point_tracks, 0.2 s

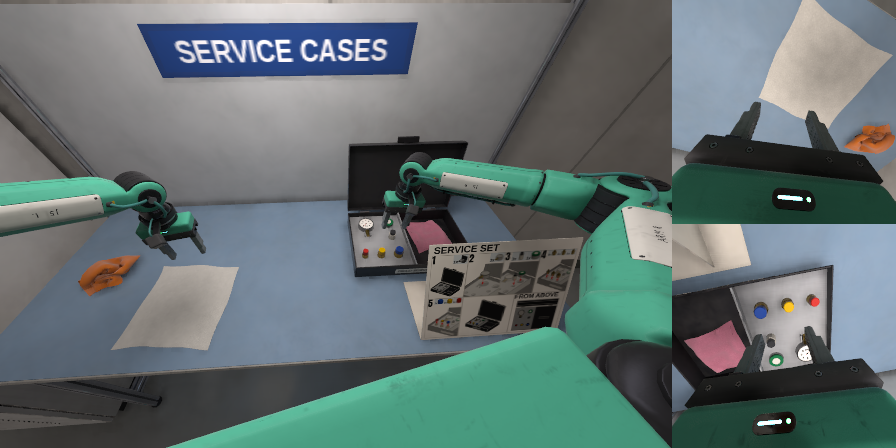R 192 2 735, -9 70 71, -99 -1 -11, 58. L -411 76 620, 0 69 72, -96 20 -19, 65. Base. Head -14 46. Camera 722, 0 -70 -72
0: (404.8, 194.7, 0.650)
1: (404.9, 223.7, 0.740)
2: (381.9, 223.4, 0.731)
10: (162.5, 220.2, 0.533)
11: (169.4, 254.0, 0.611)
12: (203.1, 247.2, 0.628)
base: (0.000, 0.000, 0.000)
head: (-0.251, 0.799)

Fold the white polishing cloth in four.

0: (404.6, 194.7, 0.651)
1: (404.7, 223.6, 0.740)
2: (381.8, 223.3, 0.731)
10: (162.6, 220.2, 0.534)
11: (169.6, 253.9, 0.612)
12: (203.2, 247.1, 0.629)
base: (-0.001, 0.064, -0.024)
